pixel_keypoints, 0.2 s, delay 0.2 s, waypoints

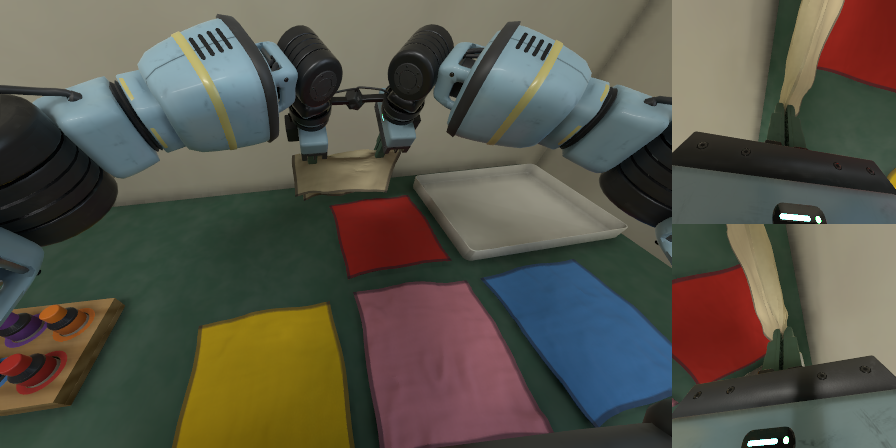R 100 -168 522, -9 28 96, -13 -96 27, 2. L -53 -149 506, -8 29 95, 15 95 -28, 2. Base. Head -5 45. Camera 441, 0 -71 -71

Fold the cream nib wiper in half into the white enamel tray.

R573331530551387530551378524 L489338534487395534486386528 B500500500 E501500
